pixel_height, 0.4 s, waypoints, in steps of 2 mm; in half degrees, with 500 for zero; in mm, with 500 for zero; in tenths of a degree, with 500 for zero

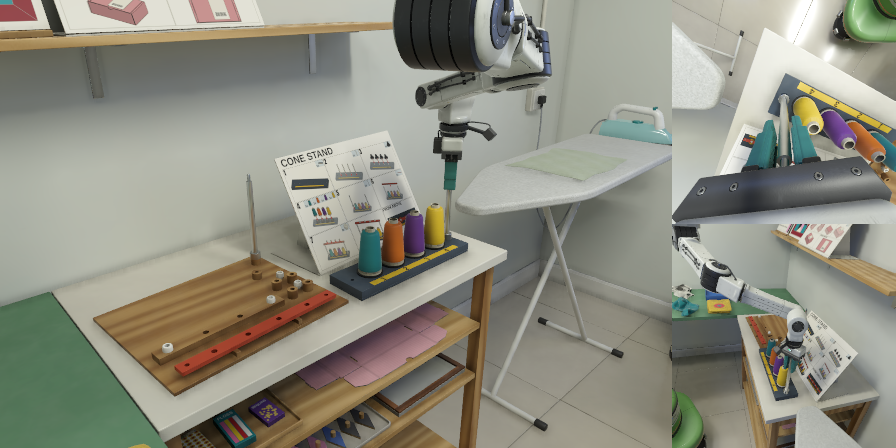R 281 415 1287, 0 100 0, -22 0 -98, 24. Base. Camera 1396, -1 38 93, 100 2 0

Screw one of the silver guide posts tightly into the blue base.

R449182491500397499500 B500500500
